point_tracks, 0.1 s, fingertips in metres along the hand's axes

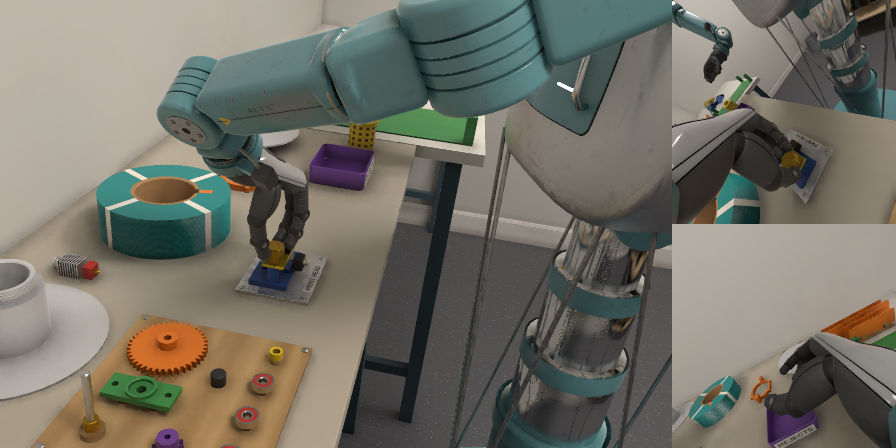R 106 -260 1081, -66 61 -44, -72 -36 59, 22, tips 15 21 124, 15 73 125, 6 44 74. L -74 24 765, -9 88 46, -58 34 -74, 26, tips 15 -26 124, 21 -67 125, 4 -67 125. Base. Camera 450, 9 -88 -46
0: (437.0, 40.1, 1.134)
1: (405.9, 75.7, 1.068)
2: (386.9, 70.3, 1.093)
3 thumb: (0.015, 0.021, 0.124)
4 index: (0.015, 0.073, 0.125)
5 middle: (0.006, 0.044, 0.074)
10: (279.0, 151.3, 0.709)
11: (262.4, 249.5, 0.748)
12: (286.6, 236.2, 0.782)
13 thumb: (0.015, -0.026, 0.124)
14 index: (0.021, -0.067, 0.125)
15 middle: (0.004, -0.067, 0.125)
base: (0.000, 0.000, 0.000)

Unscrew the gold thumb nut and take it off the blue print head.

0: (437.1, 40.0, 1.133)
1: (406.0, 75.7, 1.068)
2: (386.9, 70.3, 1.093)
4 index: (0.016, 0.073, 0.125)
5 middle: (0.006, 0.044, 0.075)
10: (278.8, 152.0, 0.709)
11: (262.9, 249.9, 0.748)
12: (285.7, 237.1, 0.780)
13 thumb: (0.015, -0.029, 0.124)
14 index: (0.021, -0.065, 0.125)
15 middle: (0.004, -0.065, 0.125)
